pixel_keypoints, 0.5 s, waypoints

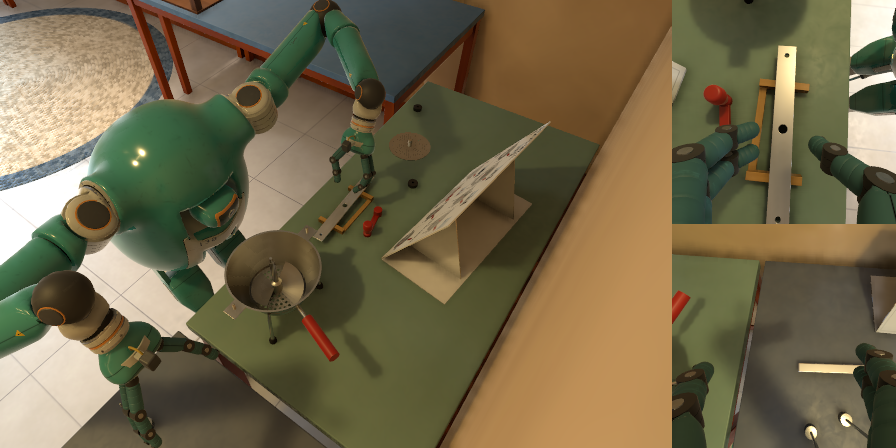R -242 264 716, 48 72 51, -46 70 -55, 126, tips 0 -75 146, 12 74 147, -12 74 147. L 32 -111 1205, -21 85 48, -84 -41 35, 45, tips 0 31 145, 12 -31 147, -12 -31 147. Base. Camera 967, -2 -62 -78

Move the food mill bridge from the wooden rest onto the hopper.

R291684500t500500500i500500500m500500500 L508419502500460530517472533t500500500i500500500m500500500 B500500500
